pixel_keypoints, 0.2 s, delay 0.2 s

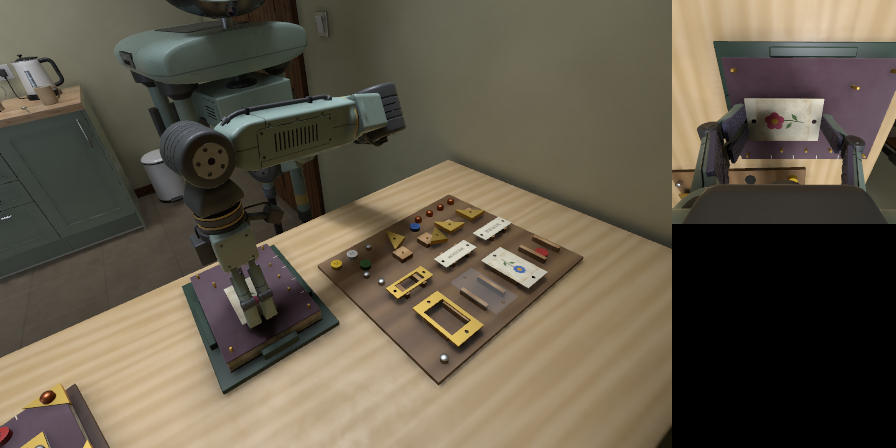R -140 114 547, 10 81 58, -55 -45 71, 89. Base. Camera 1324, -10 -81 -58

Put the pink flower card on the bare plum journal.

R391518500424636503400577497 B500500500
